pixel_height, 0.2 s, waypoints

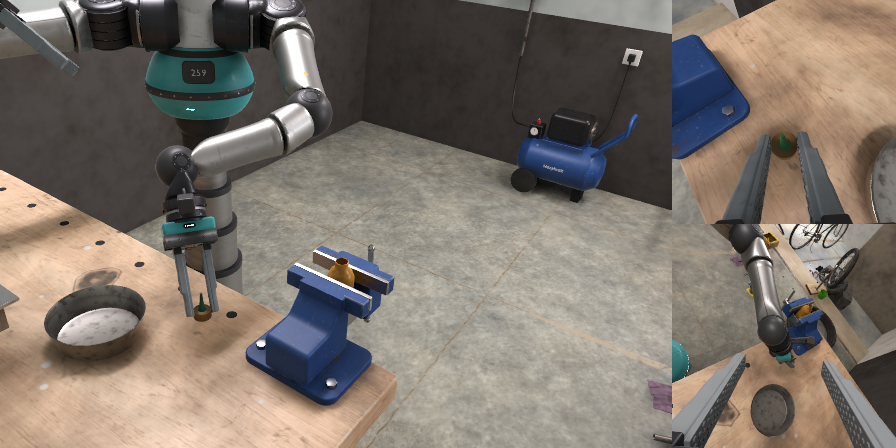R -386 247 853, 77 64 -7, 24 -38 -90, 80. L -179 583 721, 24 77 -59, -92 -1 -39, 26. Camera 647, 3 50 86, 100 -6 0

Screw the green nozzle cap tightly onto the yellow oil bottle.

R063062399 L216282108500479499474
